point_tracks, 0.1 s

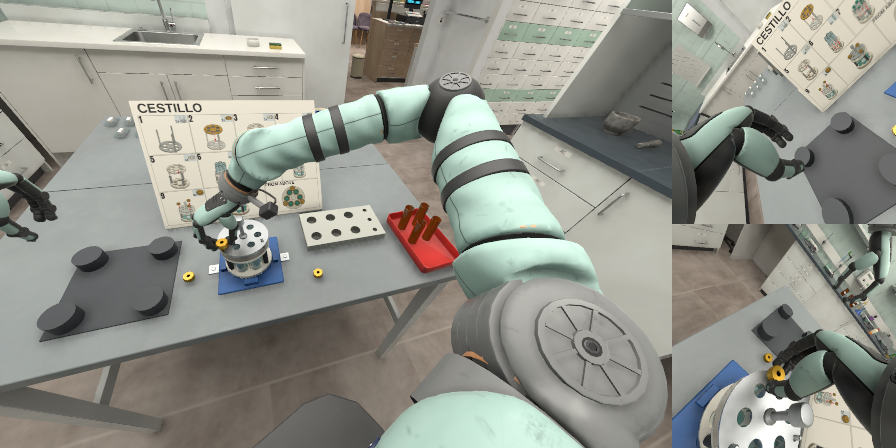R -225 35 464, -10 69 72, -95 15 -27, 17, tips 12 24 105, 21 54 106, 5 53 106. L -444 0 348, -9 69 72, 30 70 -64, 28, tips 13 -19 105, 20 -59 106, 5 -60 106. Base. Camera 493, 10 -69 -72
0: (202.3, 193.0, 0.378)
1: (231.1, 239.2, 0.469)
2: (210.5, 242.3, 0.459)
3: (0.012, 0.024, 0.105)
4: (0.021, 0.054, 0.106)
5: (0.005, 0.053, 0.106)
10: (-53.5, 148.6, 0.262)
11: (26.1, 235.1, 0.333)
12: (43.1, 212.2, 0.364)
13: (0.013, -0.019, 0.105)
14: (0.020, -0.059, 0.106)
15: (0.005, -0.060, 0.106)
base: (0.000, 0.000, 0.000)

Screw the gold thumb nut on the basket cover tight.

0: (202.3, 193.6, 0.378)
1: (226.9, 240.4, 0.467)
2: (214.9, 242.2, 0.461)
3: (0.013, 0.028, 0.104)
4: (0.020, 0.051, 0.106)
5: (0.005, 0.051, 0.106)
10: (-53.9, 148.5, 0.262)
11: (25.8, 235.1, 0.332)
12: (42.9, 212.3, 0.363)
15: (0.005, -0.060, 0.105)
